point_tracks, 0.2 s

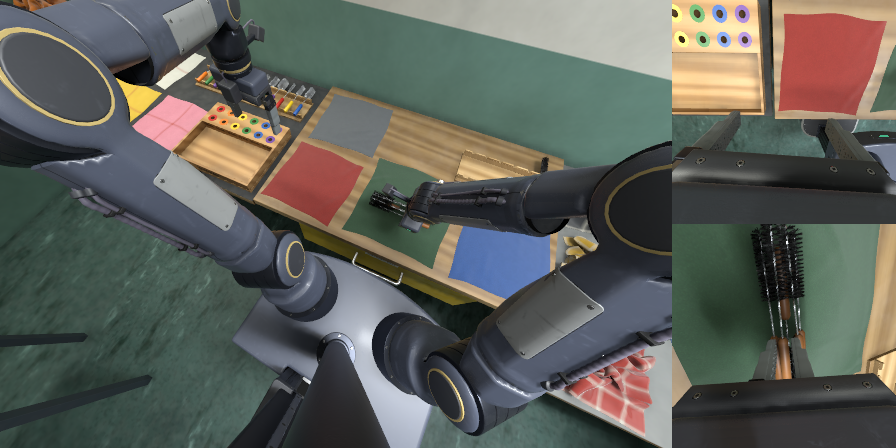R 220 -31 683, 12 5 99, 43 -91 -1, 18. L -195 -255 560, 0 41 91, 87 45 -20, 110. Base. Head 30 66. Camera 1464, 0 -40 -91
0: (418.2, 207.8, 0.564)
1: (406.0, 218.2, 0.683)
2: (411.4, 206.7, 0.683)
10: (235.7, 68.5, 0.451)
11: (276.9, 128.5, 0.547)
12: (234.4, 109.3, 0.573)
base: (0.000, 0.000, 0.000)
head: (0.519, 1.154)

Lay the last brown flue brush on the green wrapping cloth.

0: (418.8, 206.8, 0.559)
1: (405.6, 218.9, 0.678)
2: (412.6, 204.2, 0.678)
10: (235.8, 68.5, 0.451)
11: (277.0, 128.5, 0.547)
12: (234.5, 109.2, 0.573)
